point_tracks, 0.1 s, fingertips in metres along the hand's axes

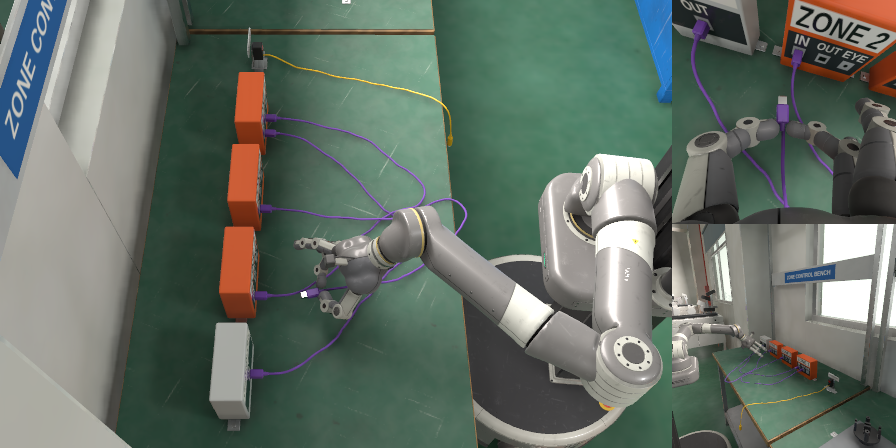R -31 135 1391, -63 43 64, -19 -89 41, 8, tips 0 -18 159, 30 100 173, 0 13 161, -30 100 173. Camera 2192, 1 -50 -87
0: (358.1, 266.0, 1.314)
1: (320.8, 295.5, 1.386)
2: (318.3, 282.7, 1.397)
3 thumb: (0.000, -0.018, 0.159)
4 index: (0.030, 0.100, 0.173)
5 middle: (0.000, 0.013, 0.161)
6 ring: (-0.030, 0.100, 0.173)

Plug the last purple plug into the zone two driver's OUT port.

0: (347.6, 259.3, 1.323)
1: (309.9, 282.2, 1.402)
2: (309.5, 273.0, 1.410)
3 thumb: (0.000, -0.002, 0.148)
4 index: (0.030, 0.099, 0.174)
5 middle: (0.000, -0.011, 0.144)
6 ring: (-0.030, 0.099, 0.174)
